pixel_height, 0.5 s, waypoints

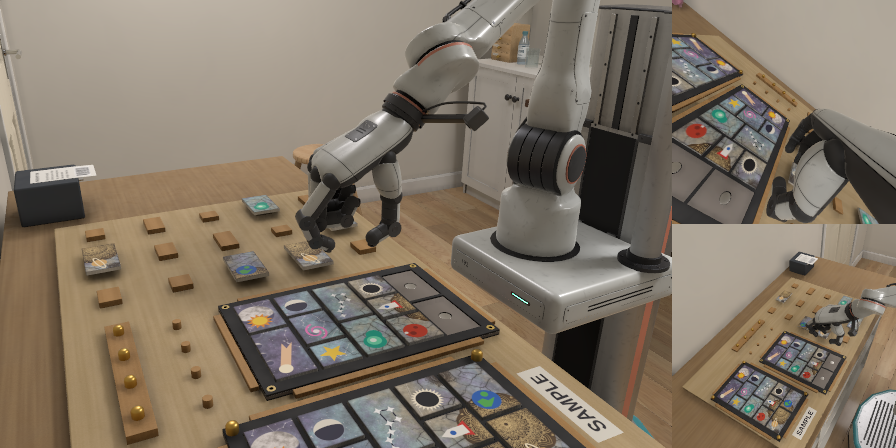R 18 372 792, -6 100 -1, -91 -6 -42, 30, tips 23 31 156, 23 101 157, 9 62 105, -14 57 94, -31 55 85. Base. Camera 442, 0 39 92, 100 0 0

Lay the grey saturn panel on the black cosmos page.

R305227071501501493499t500500500i500500500m500500500r500500499l501500500 B500500500
